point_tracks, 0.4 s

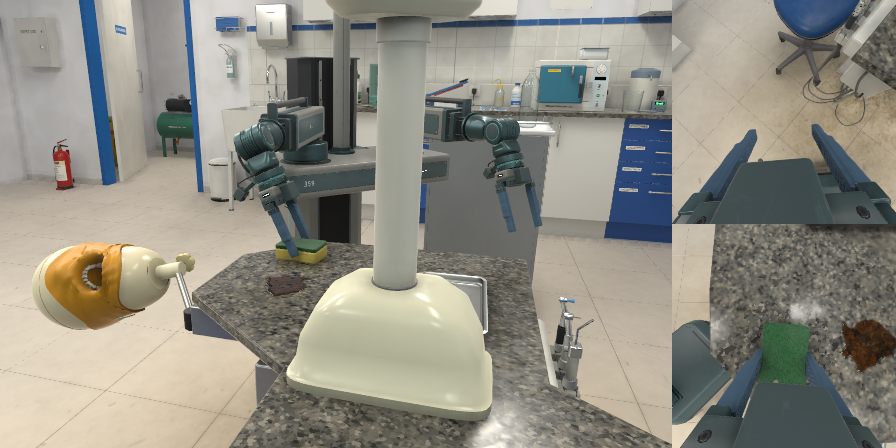R -75 47 1085, 40 91 9, -39 26 -89, 58. L 461 1 1249, 21 97 -9, -88 14 -46, 80. Camera 1160, 0 -96 -28
0: (276.5, 193.4, 1.073)
1: (307.6, 240.0, 1.119)
2: (291.1, 251.0, 1.050)
10: (512.1, 175.9, 1.260)
11: (509.0, 226.4, 1.226)
12: (537.9, 220.6, 1.272)

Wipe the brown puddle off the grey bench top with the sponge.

0: (274.9, 193.4, 1.051)
1: (310.7, 241.5, 1.076)
2: (288.7, 251.2, 1.017)
10: (512.0, 176.0, 1.260)
11: (509.0, 226.4, 1.226)
12: (537.9, 220.6, 1.272)
